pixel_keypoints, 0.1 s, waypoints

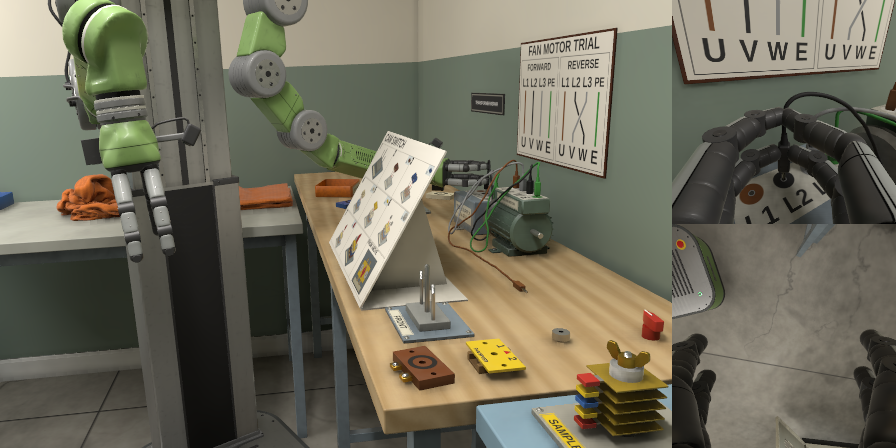R -244 18 739, 13 97 20, 37 14 -92, 126, tips 18 -74 147, 18 74 147, -18 74 147, -18 -74 147. L 381 -130 1469, 93 6 -37, -37 26 -89, 0, tips 18 3 146, 18 -5 147, -18 -10 145, -18 11 145. Base. Camera 381, -4 -97 -24

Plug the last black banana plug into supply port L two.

R294381500r500500500 L600424500645426500646424500t500462469i500551450m500548459r500451459 B500500500
